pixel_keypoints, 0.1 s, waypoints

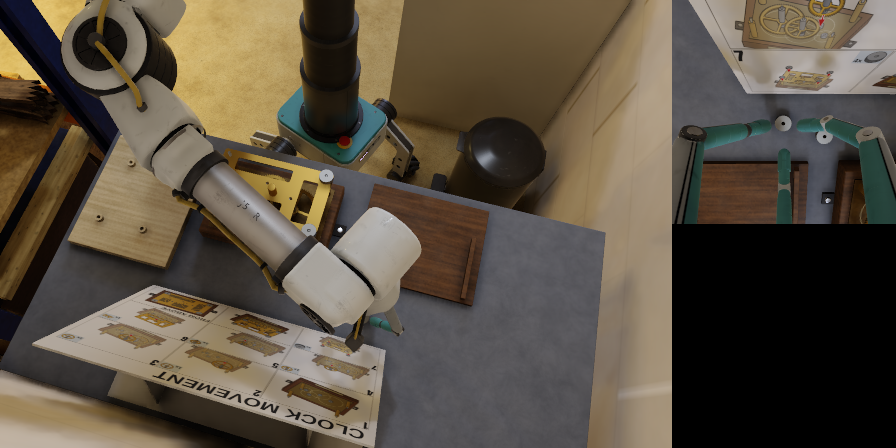R 44 140 841, 0 38 93, -70 -66 27, 35, tips 0 -24 199, 21 12 199, -20 12 199. Base. Camera 872, 0 -38 -93

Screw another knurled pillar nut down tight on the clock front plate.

R530600513537644512515613510t500500500i500500500m500500500 B500500500
